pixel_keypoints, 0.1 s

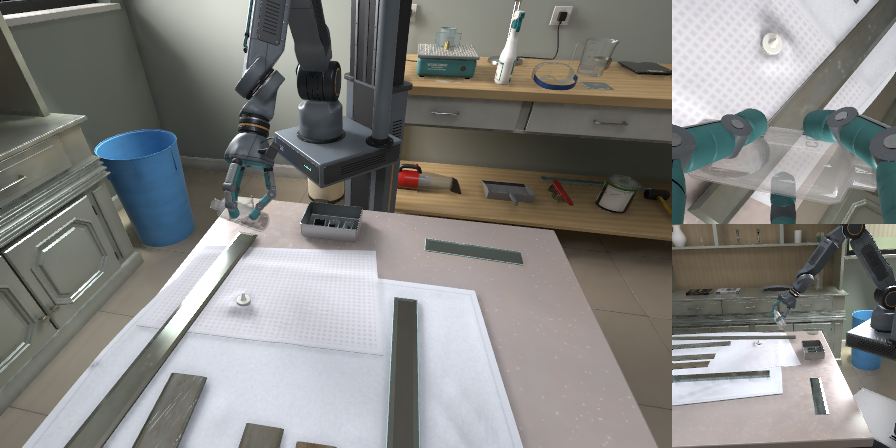R -183 -25 705, -14 99 1, -98 -13 -16, 40, tips 0 -21 147, 18 12 147, -37 21 152. Camera 546, 0 -81 -59

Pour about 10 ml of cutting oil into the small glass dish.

R422381552423469572402462584t500501500i498502500m509495499
